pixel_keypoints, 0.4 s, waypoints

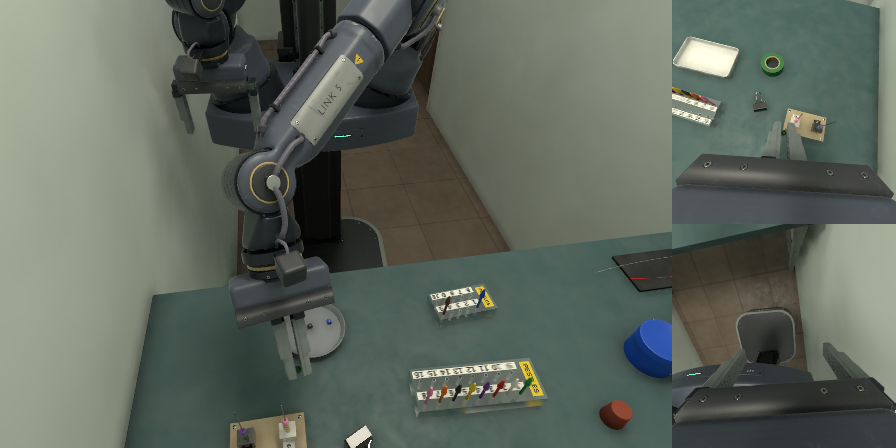R -205 -181 760, 0 70 71, -100 5 -5, 110. L -46 170 501, 17 96 20, -95 22 -22, 7. Camera 599, 0 -70 -71

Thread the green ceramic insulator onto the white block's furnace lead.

R373254500 L429605418435760419455753416
